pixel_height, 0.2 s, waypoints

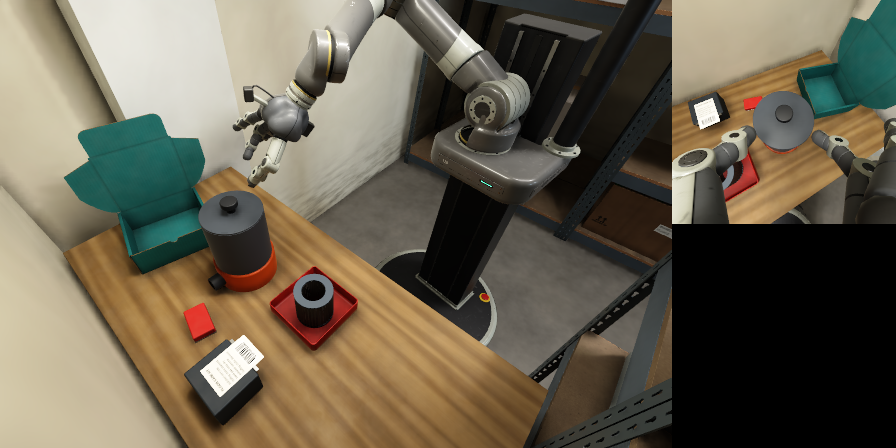R -186 448 620, -62 76 -19, -29 0 96, 75, tips 0 -50 176, 30 125 157, 0 48 178, -30 124 157. Base. Camera 811, 0 72 70, 100 -1 0

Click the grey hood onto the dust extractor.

done
